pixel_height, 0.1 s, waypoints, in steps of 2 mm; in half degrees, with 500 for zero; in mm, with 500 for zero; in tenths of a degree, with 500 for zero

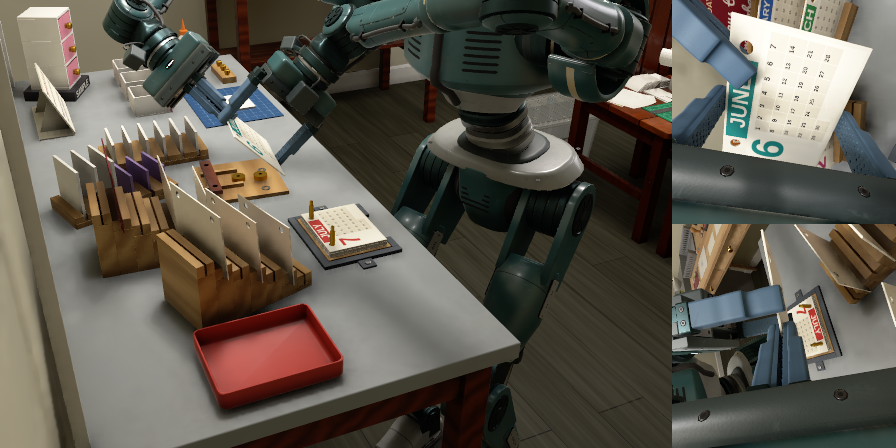R -163 439 1072, 72 59 -38, -68 70 -20, 1. L -121 466 1052, -68 71 -20, 68 71 21, 100. Base. Camera 1464, 0 51 86, 100 0 0

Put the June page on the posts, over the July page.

R225114513500500500499 L254135500500500499493 B500500500
